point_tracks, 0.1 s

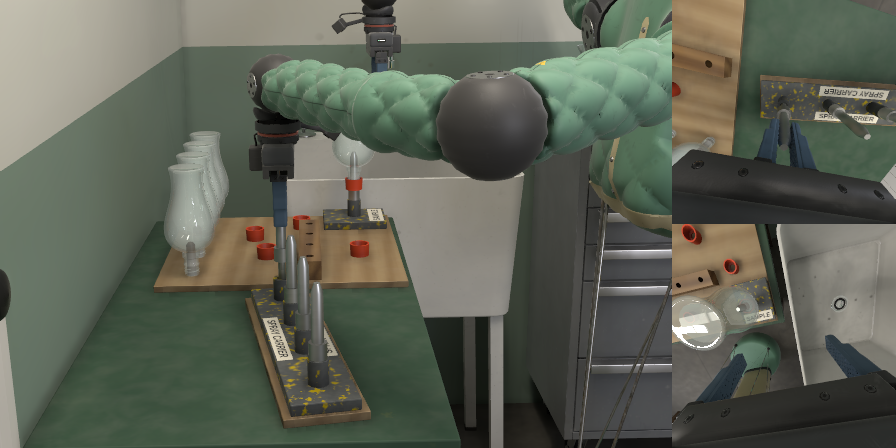R 92 -287 2011, 1 96 27, -5 -27 96, 110. L -87 -11 1477, 1 96 27, 4 27 -96, 15. Base. Camera 553, -1 -96 -27
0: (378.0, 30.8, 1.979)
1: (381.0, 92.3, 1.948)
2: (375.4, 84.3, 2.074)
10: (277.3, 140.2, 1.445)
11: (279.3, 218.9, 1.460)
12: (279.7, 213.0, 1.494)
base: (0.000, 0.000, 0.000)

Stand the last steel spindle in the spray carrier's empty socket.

0: (377.8, 30.9, 1.979)
1: (380.8, 92.4, 1.949)
2: (375.2, 84.4, 2.074)
10: (277.6, 153.0, 1.450)
11: (279.7, 230.0, 1.473)
12: (279.9, 226.4, 1.492)
